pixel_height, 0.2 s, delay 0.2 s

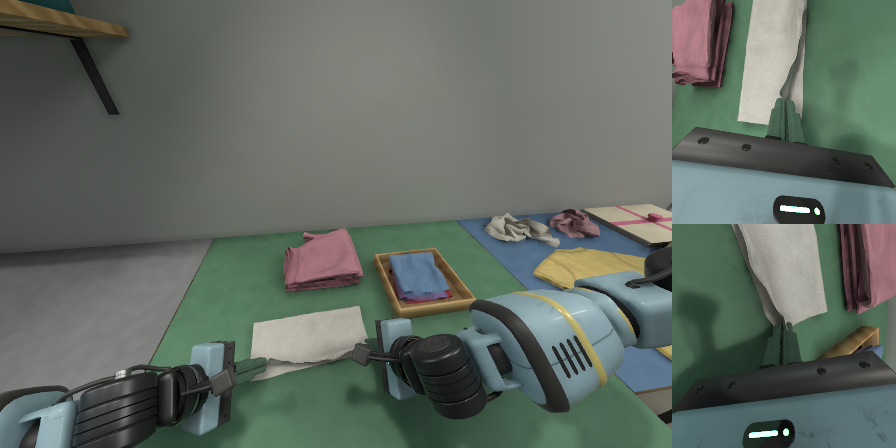R 75 477 246, -32 77 56, -8 -61 79, 2. L -151 473 205, 50 67 55, 6 60 -80, 2. Base. Head -6 34. Camera 502, 0 56 83, 100 0 0

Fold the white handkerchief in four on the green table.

R371344024500500500511 L258365028500500500511 B500500500
